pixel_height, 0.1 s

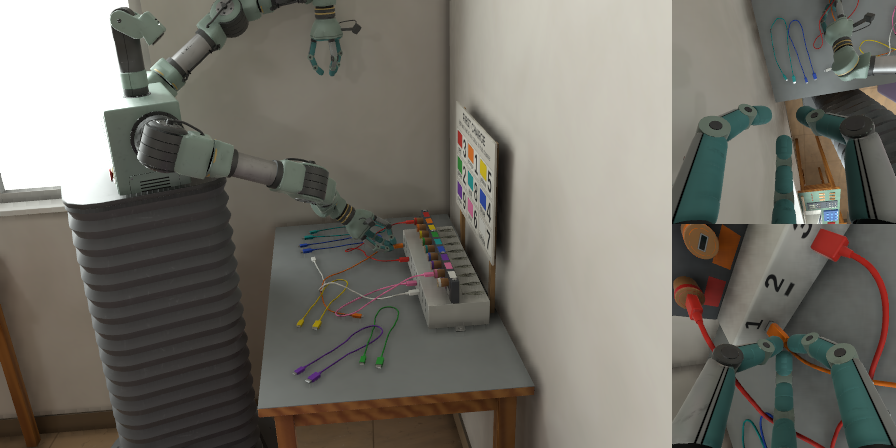R 103 862 1849, 77 64 3, -64 77 -2, 6, tips 0 -10 146, 11 6 146, -10 6 146. L -46 375 2045, 0 100 0, 37 0 -93, 30, tips 0 23 147, 20 -11 147, -20 -11 147. Camera 902, -3 39 92, 100 7 0

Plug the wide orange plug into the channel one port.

R392242040500500500499t500499500i498499501m500500501 L328069528500500500501t500500500i501500500m500500500
